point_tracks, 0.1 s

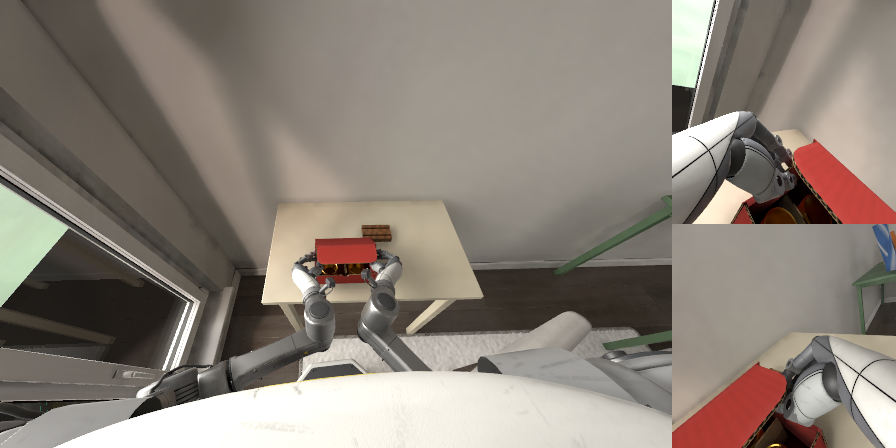R 134 109 761, -34 -25 91, 90 -38 23, 0, tips 17 42 134, 26 60 136, 6 55 133, -11 47 60. L -67 116 758, 34 -36 87, 92 32 -23, 2, tips 17 -41 134, 27 -61 137, 6 -56 134, -11 -46 60. Base. Head -6 53. Camera 799, 0 -61 -80
0: (394.9, 270.7, 0.652)
1: (371.9, 256.4, 0.759)
2: (377.0, 254.0, 0.763)
3: (0.017, 0.042, 0.134)
4: (0.026, 0.060, 0.136)
5: (0.006, 0.055, 0.133)
6: (-0.011, 0.047, 0.060)
10: (298.1, 277.7, 0.654)
11: (318.2, 258.5, 0.756)
12: (312.4, 256.2, 0.761)
13: (0.017, -0.041, 0.134)
14: (0.027, -0.061, 0.137)
15: (0.006, -0.056, 0.134)
16: (-0.011, -0.046, 0.060)
base: (0.000, 0.000, 0.000)
head: (-0.101, 0.919)

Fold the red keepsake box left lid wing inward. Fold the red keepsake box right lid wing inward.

0: (394.7, 269.8, 0.653)
1: (371.5, 256.3, 0.760)
2: (376.5, 253.8, 0.765)
3: (0.018, 0.052, 0.131)
4: (0.024, 0.050, 0.134)
5: (0.007, 0.054, 0.133)
6: (-0.011, 0.046, 0.061)
10: (297.8, 276.7, 0.654)
11: (318.5, 258.1, 0.755)
12: (312.5, 255.6, 0.760)
13: (0.017, -0.040, 0.134)
15: (0.007, -0.057, 0.134)
16: (-0.011, -0.045, 0.061)
